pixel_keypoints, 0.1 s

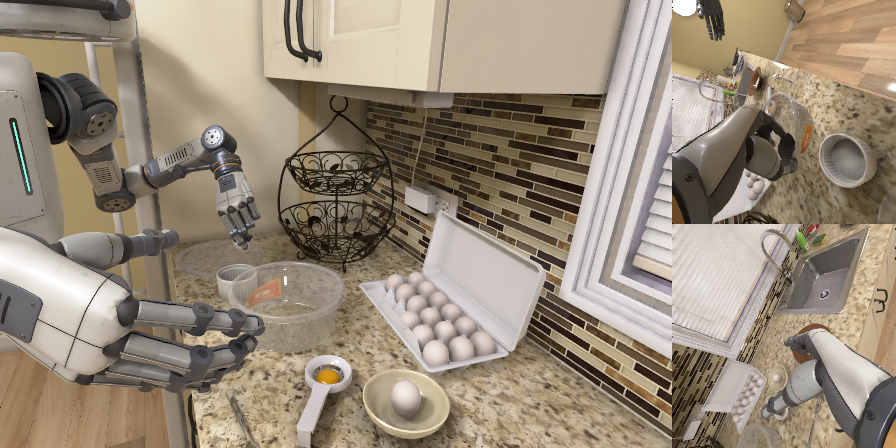R -104 45 323, 57 1 82, 68 55 -48, 96, tips 15 -12 123, 21 106 124, 4 106 125, -13 107 122, -28 104 102. L -193 33 872, 33 88 34, -11 -32 94, 20, tips 15 -22 124, 15 -71 125, 6 -44 71, -10 -40 63, -21 -40 57. Camera 477, 3 -94 -34

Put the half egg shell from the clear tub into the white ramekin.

R183618500 L379460535402532526401538543t500496499i500504499m500500501r500500500l500500500
